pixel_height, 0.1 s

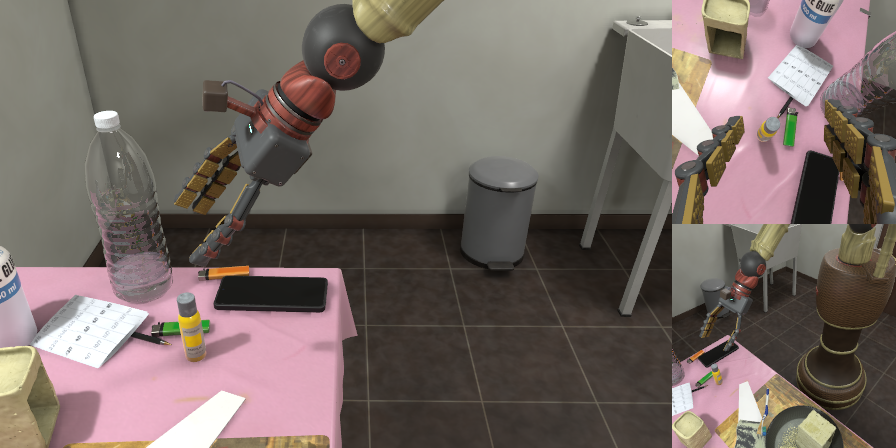R -169 376 617, -63 77 6, -24 -27 93, 80. Camera 595, -1 52 85, 100 1 0

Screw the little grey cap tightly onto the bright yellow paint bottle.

done
